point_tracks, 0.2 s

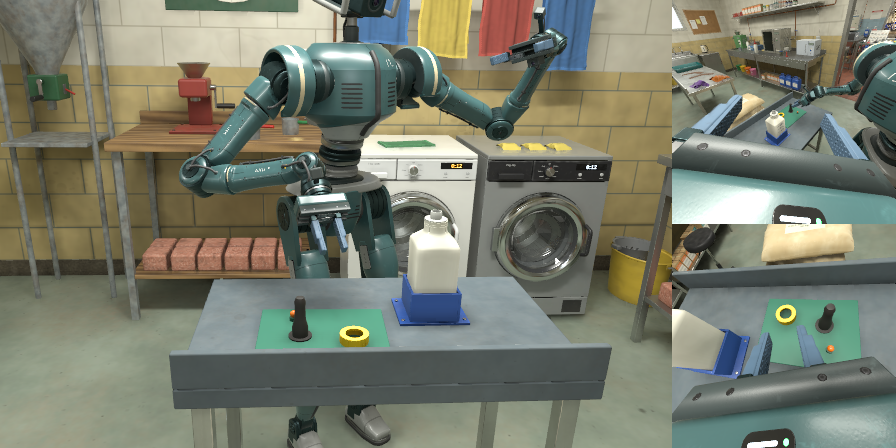R -6 47 1133, 26 83 -49, -94 10 -33, 36. L 450 -426 1368, -69 35 -63, -66 4 75, 110. Base. Camera 567, 1 -95 -32
0: (318.1, 199.0, 1.193)
1: (344.6, 244.3, 1.143)
2: (319.3, 247.2, 1.124)
10: (536.6, 46.2, 1.443)
11: (491.8, 60.1, 1.417)
12: (538.8, 45.9, 1.319)
base: (0.000, 0.000, 0.000)

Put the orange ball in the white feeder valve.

0: (302.8, 214.2, 1.203)
1: (325.0, 260.8, 1.149)
2: (299.0, 263.1, 1.135)
10: (536.6, 46.2, 1.443)
11: (491.8, 60.1, 1.417)
12: (538.9, 45.9, 1.319)
